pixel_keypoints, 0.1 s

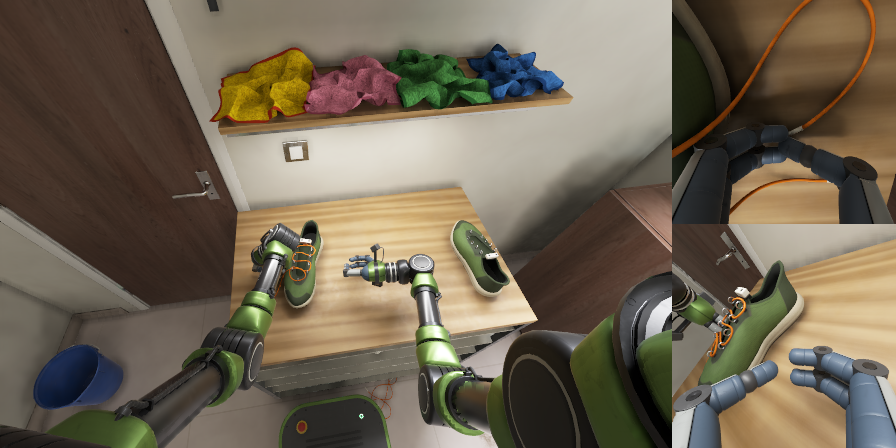R 38 132 928, -72 -9 69, 69 -23 69, 10, tips 0 -14 130, 12 13 131, -12 13 131. L -225 176 987, -1 60 80, -100 -3 1, 0, tips 0 3 128, 12 -5 131, -12 -3 131. Base. Camera 1787, 0 -60 -80

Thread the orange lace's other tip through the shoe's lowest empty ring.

R540569500506561496515555504t500500500i500500500m500500500 L432547509435572509442572508t500497499i500502498m500503499 B500500500
